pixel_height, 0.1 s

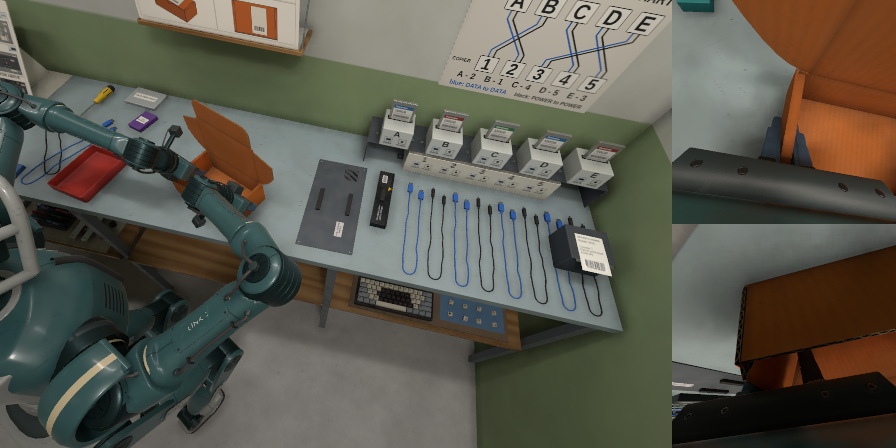R -197 749 506, 29 84 46, -84 -1 55, 32. L -360 758 620, 29 84 46, 83 2 -56, 9. Base. Camera 779, 7 86 51, 100 -8 0

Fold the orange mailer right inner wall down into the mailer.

R249204030499501499476 L198173010502499502498 B500500500
